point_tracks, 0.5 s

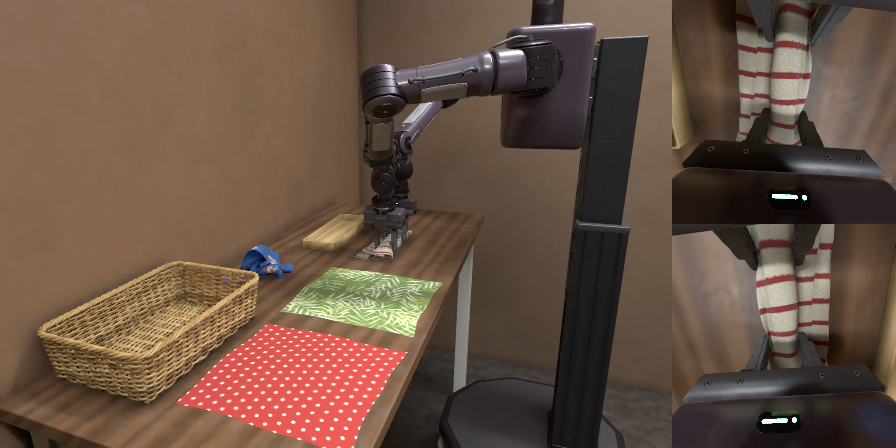R 186 40 1503, -2 99 17, -92 -9 39, 39. L 145 68 1411, 8 91 41, 92 9 -38, 39. Base. Camera 489, -3 -96 -29
0: (396.7, 197.4, 1.483)
1: (404.2, 236.8, 1.491)
2: (385.8, 235.0, 1.514)
10: (383.2, 208.3, 1.363)
11: (394.5, 247.5, 1.400)
12: (375.1, 245.3, 1.423)
base: (0.000, 0.000, 0.000)

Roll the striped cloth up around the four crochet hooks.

0: (396.8, 197.2, 1.483)
1: (404.0, 236.6, 1.492)
2: (386.0, 234.7, 1.514)
10: (382.8, 208.5, 1.363)
11: (393.9, 247.6, 1.401)
12: (375.2, 245.5, 1.422)
